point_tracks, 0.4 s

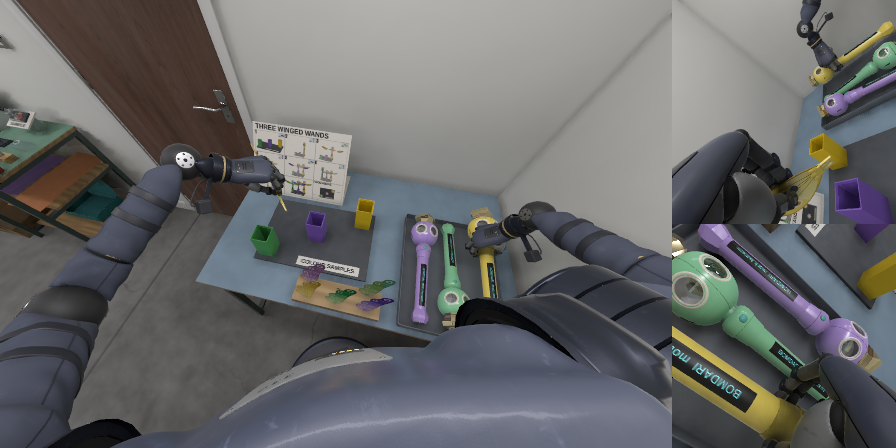R 502 98 754, 45 52 73, -87 5 50, 37, tips 15 18 124, 23 69 125, 6 72 125, -10 41 57, -22 42 51. L -166 -91 620, 23 28 93, -94 32 14, 0, tips 16 -42 124, 22 -53 126, 4 -51 123, -12 -47 122, -28 -50 109. Base. Head -16 57. Camera 811, 0 -54 -84
0: (485.6, 234.9, 0.666)
1: (494.5, 252.2, 0.739)
2: (474.0, 251.9, 0.768)
3: (0.015, 0.018, 0.124)
4: (0.023, 0.069, 0.125)
5: (0.006, 0.072, 0.125)
6: (-0.010, 0.041, 0.057)
7: (-0.022, 0.042, 0.051)
10: (249.5, 168.1, 0.508)
11: (271.7, 191.5, 0.621)
12: (278.2, 189.0, 0.618)
13: (0.016, -0.042, 0.124)
14: (0.022, -0.053, 0.126)
15: (0.004, -0.051, 0.123)
16: (-0.012, -0.047, 0.122)
17: (-0.028, -0.050, 0.109)
base: (0.000, 0.000, 0.000)
head: (-0.280, 0.995)

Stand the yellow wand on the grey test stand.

0: (467.0, 207.7, 0.631)
1: (477.9, 228.7, 0.704)
2: (462.4, 228.6, 0.728)
3: (0.018, 0.055, 0.112)
4: (0.021, 0.049, 0.119)
5: (0.005, 0.052, 0.118)
10: (249.1, 168.0, 0.508)
11: (271.5, 191.4, 0.621)
12: (278.0, 188.9, 0.618)
13: (0.017, -0.071, 0.108)
14: (0.018, -0.028, 0.113)
15: (0.005, -0.045, 0.121)
16: (-0.011, -0.041, 0.119)
17: (-0.028, -0.051, 0.109)
